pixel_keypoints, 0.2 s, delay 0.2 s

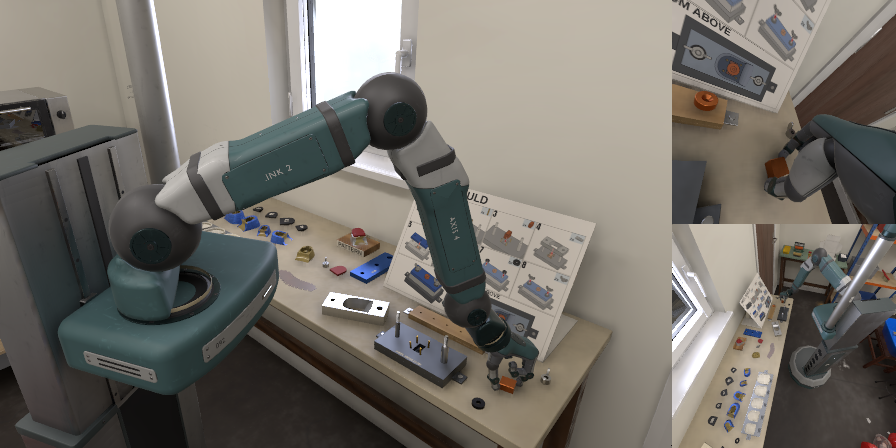R 330 301 909, 2 89 45, 99 -9 14, 20, tips 14 22 125, 15 69 126, 6 44 68. Base. Camera 682, -2 -90 -43

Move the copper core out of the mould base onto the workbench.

R680660500658736499683731501t500492500i500510500m500500501 B500500500
